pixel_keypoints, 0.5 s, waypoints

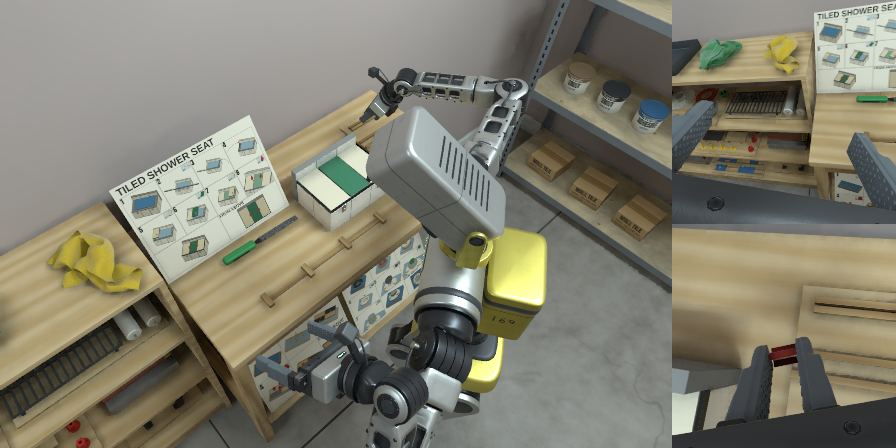R 94 -342 1568, -49 27 83, 49 -70 52, 21. L -74 197 807, -78 -19 59, 62 -30 73, 110. Base. Camera 1196, 0 -60 -80

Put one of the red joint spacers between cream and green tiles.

R553326449529370440528364435 L512719500 B500500500
